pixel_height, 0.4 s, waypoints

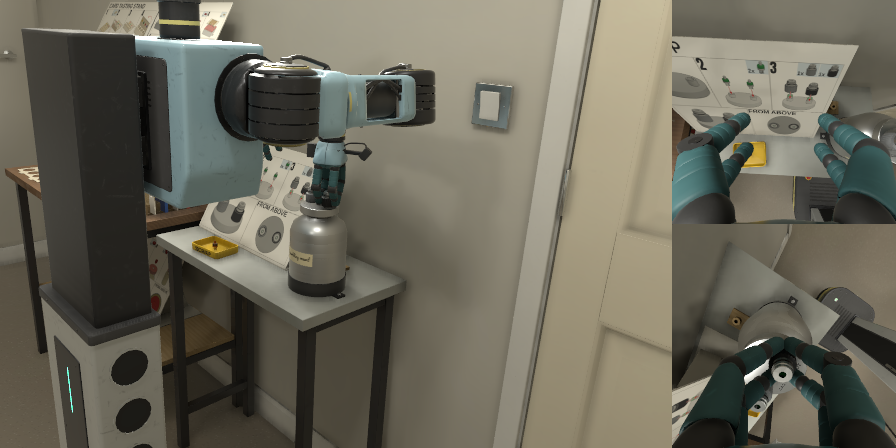R -2 365 1258, -2 100 0, -27 0 -96, 0, tips 19 -7 131, 19 7 131, -19 8 130, -19 -12 131. L -173 292 1439, 37 85 38, 71 0 -70, 70, tips 19 43 131, 19 -43 131, -19 -43 131, -19 43 131. Base. Camera 588, 1 32 95, 100 -4 0

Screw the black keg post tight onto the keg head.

R327198223500523500500t499513494i500481491m500481491r500521491 L261147296t500500500i500500500m500500500r500500500 B500500500
